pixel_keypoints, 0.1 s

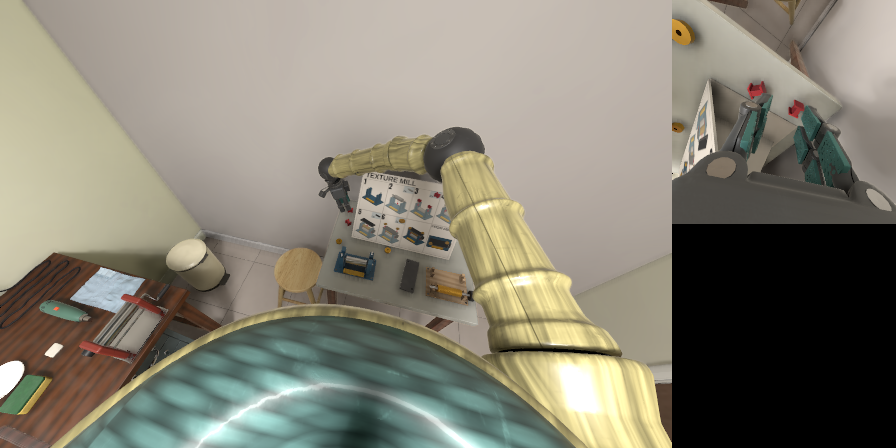R 40 -94 1054, 29 52 80, -8 -82 56, 41. Camera 863, 0 -62 -78

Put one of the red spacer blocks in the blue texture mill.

R501439532510471525509457526
